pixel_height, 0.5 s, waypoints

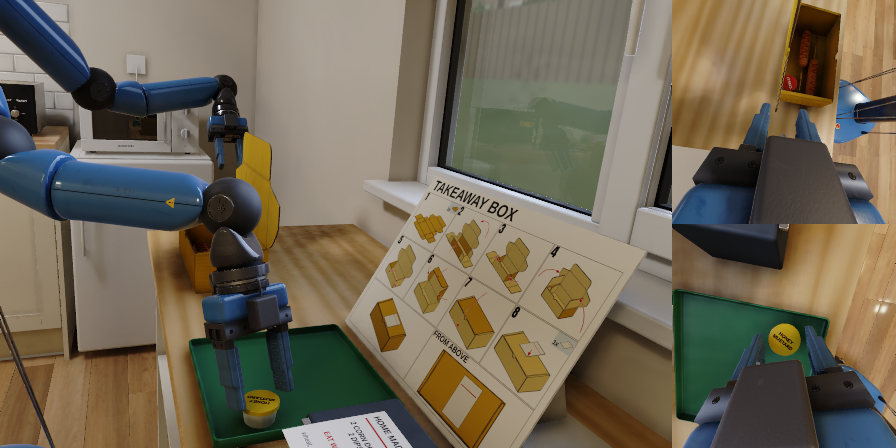R -66 371 582, 23 94 -25, -74 0 -67, 58. L -244 220 1327, 23 77 -60, -93 -2 -38, 39. Base. Camera 417, 2 26 97, 100 -7 0

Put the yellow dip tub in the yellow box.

R258400029500500500496 L230162196 B500500500
